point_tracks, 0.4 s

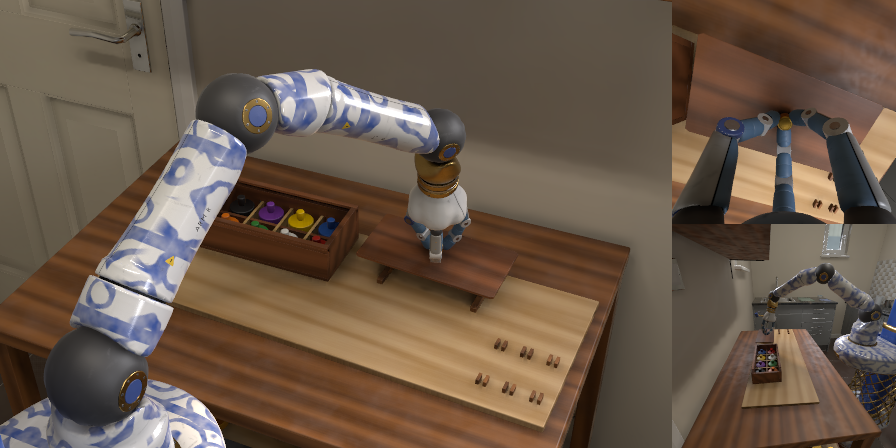R 158 34 1567, 7 62 78, 81 43 -41, 11, tips 0 -13 146, 13 8 147, -11 6 146. Base. Camera 1050, -2 -80 -60
0: (436.7, 195.7, 1.473)
1: (427.4, 240.5, 1.573)
2: (444.2, 249.2, 1.560)
3: (0.000, -0.013, 0.146)
4: (0.013, 0.008, 0.147)
5: (-0.011, 0.006, 0.146)
base: (0.000, 0.000, 0.000)

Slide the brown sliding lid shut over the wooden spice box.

0: (394.2, 159.4, 1.468)
1: (386.0, 206.9, 1.568)
2: (404.6, 216.2, 1.553)
3: (0.000, 0.008, 0.132)
4: (-0.017, -0.010, 0.124)
5: (0.016, -0.009, 0.125)
